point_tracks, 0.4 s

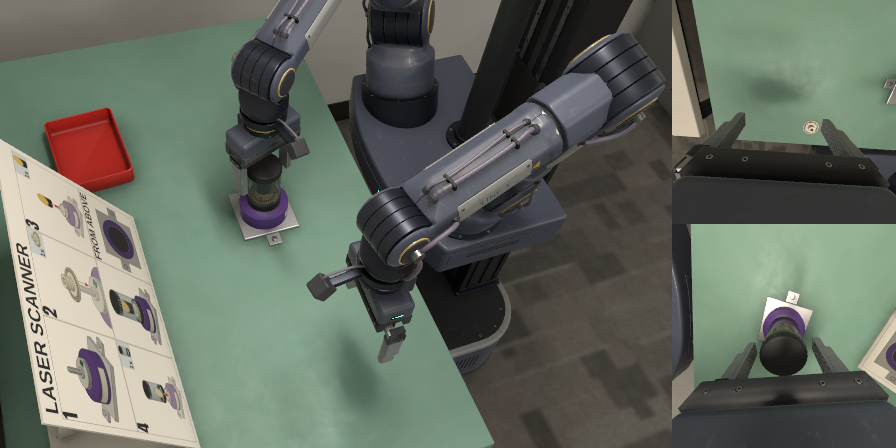R -118 -83 1147, -9 56 82, -73 52 -43, 80. L 47 129 977, -9 56 82, -35 -79 50, 110. Base. Camera 1014, 9 -57 -82
0: (262.6, 121.8, 1.048)
1: (286.0, 157.3, 1.169)
2: (238.2, 187.3, 1.125)
10: (380.9, 272.2, 0.878)
11: (351.7, 277.3, 1.010)
12: (386.7, 357.4, 0.944)
base: (0.000, 0.000, 0.000)

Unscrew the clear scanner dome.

0: (262.8, 121.9, 1.048)
1: (290.1, 162.4, 1.163)
2: (234.0, 181.8, 1.130)
10: (380.9, 272.2, 0.878)
11: (351.6, 277.3, 1.010)
12: (386.6, 357.5, 0.944)
